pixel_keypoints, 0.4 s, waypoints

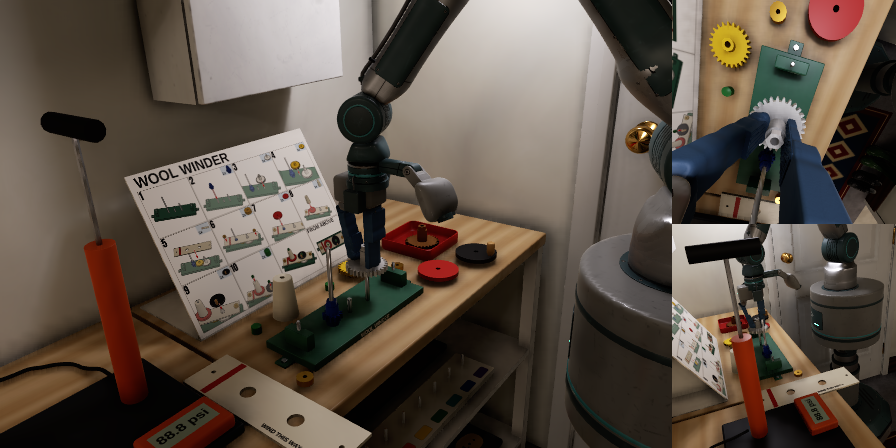R 60 61 969, 5 93 37, 74 21 -64, 19. Base. Camera 517, -6 -93 -37

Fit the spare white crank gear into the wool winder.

R531456502526550498540557505 B500500500
